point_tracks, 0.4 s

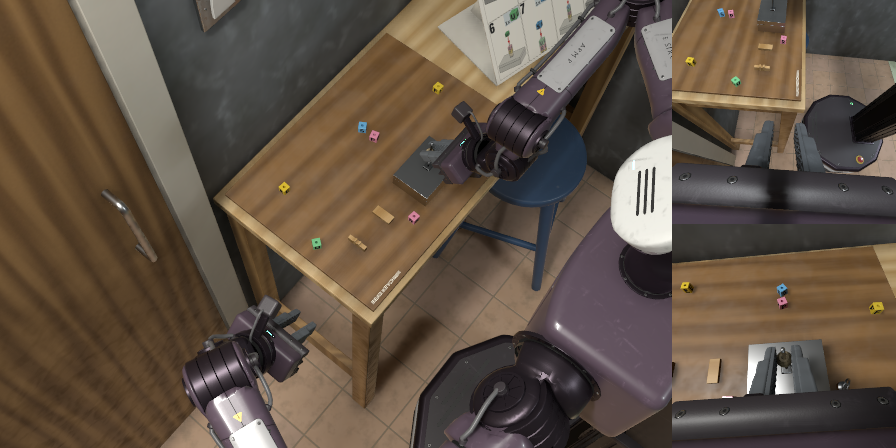R 175 -133 1443, -52 -11 85, 64 -70 30, 15. L -56 156 1241, 47 -20 86, 76 58 -28, 22. Base. Camera 1361, -2 -42 -91
0: (474.3, 152.4, 1.341)
1: (424.7, 157.0, 1.438)
2: (436.4, 143.9, 1.448)
10: (257.1, 348.2, 1.138)
11: (309.7, 330.7, 1.235)
12: (289.5, 314.1, 1.247)
base: (0.000, 0.000, 0.000)

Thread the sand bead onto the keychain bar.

0: (471.7, 163.6, 1.377)
1: (421.7, 169.4, 1.472)
2: (436.4, 153.1, 1.486)
10: (257.2, 348.0, 1.137)
11: (309.7, 330.6, 1.235)
12: (289.5, 314.1, 1.246)
